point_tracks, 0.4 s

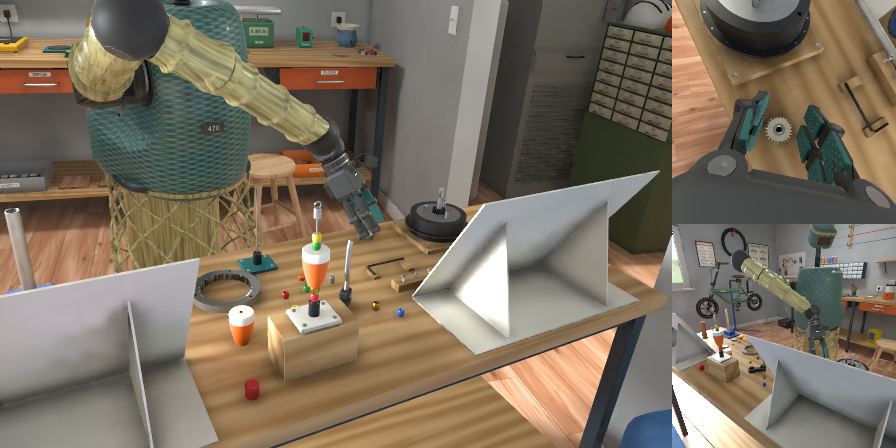R 79 -3 1320, 50 83 26, -24 42 -88, 49. Camera 613, 5 -90 -44
0: (343.6, 177.5, 1.289)
1: (371.8, 215.5, 1.350)
2: (366.3, 227.8, 1.290)

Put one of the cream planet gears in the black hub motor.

0: (343.5, 179.0, 1.291)
1: (371.7, 216.9, 1.352)
2: (366.2, 229.2, 1.292)
